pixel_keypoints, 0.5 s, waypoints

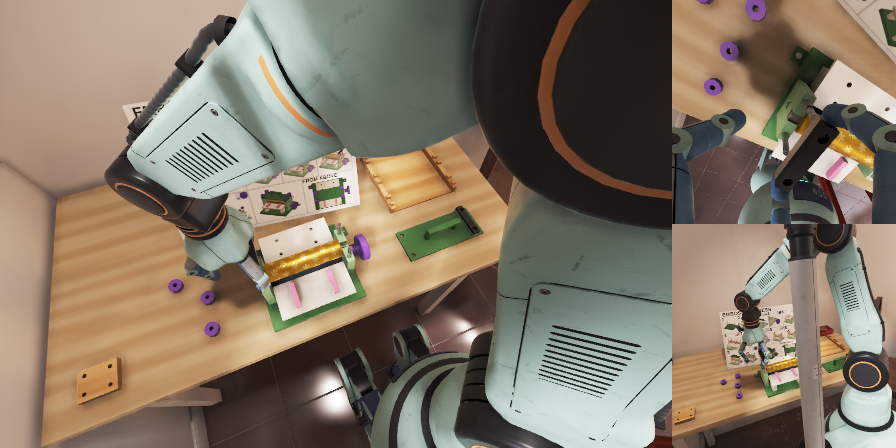R -159 69 524, 4 48 87, 93 -34 15, 79, tips 0 -46 147, 44 21 147, -44 21 147. Base. Head -22 60. Camera 642, 0 -50 -87

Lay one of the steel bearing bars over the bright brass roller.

R382515524383576522430549517t500500500i489498499m512498499 B500500500 E500499
